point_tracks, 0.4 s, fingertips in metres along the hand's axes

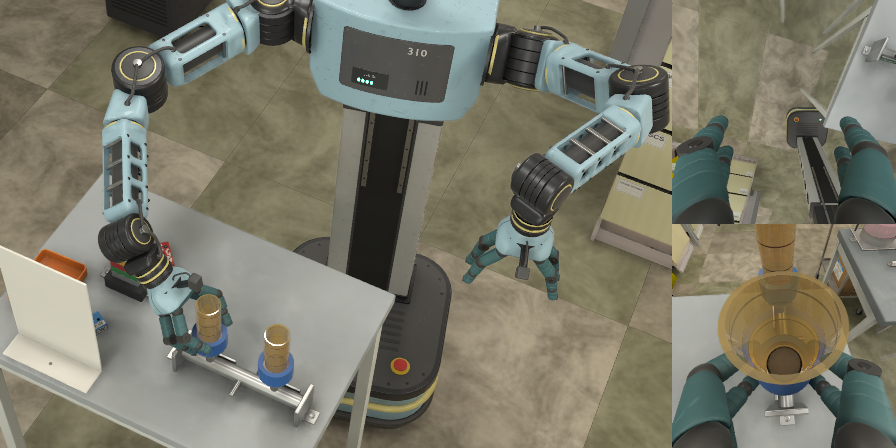R -215 185 1883, 55 73 39, -48 67 -57, 46, tips 19 -31 131, 19 31 131, -19 32 131, -19 -32 131. L 275 80 1746, -7 62 78, -98 -19 7, 112, tips 19 66 131, 19 -66 131, -19 -66 131, -19 66 131. Base. Camera 1720, 7 -62 -78
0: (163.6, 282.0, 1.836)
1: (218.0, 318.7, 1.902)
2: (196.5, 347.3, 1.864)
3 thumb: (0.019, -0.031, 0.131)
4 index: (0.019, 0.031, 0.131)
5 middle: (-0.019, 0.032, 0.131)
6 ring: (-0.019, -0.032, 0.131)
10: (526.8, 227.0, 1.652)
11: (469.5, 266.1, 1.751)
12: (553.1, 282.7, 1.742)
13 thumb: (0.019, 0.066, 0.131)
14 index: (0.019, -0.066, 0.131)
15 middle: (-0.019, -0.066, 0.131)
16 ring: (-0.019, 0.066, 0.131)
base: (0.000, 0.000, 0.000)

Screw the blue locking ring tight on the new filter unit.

0: (186.3, 263.4, 1.859)
1: (223.5, 324.4, 1.888)
2: (195.2, 335.9, 1.870)
3 thumb: (0.019, -0.021, 0.129)
4 index: (0.019, 0.016, 0.128)
5 middle: (-0.019, 0.016, 0.127)
6 ring: (-0.019, -0.016, 0.127)
10: (526.1, 226.1, 1.653)
11: (468.9, 265.4, 1.751)
12: (552.4, 281.9, 1.742)
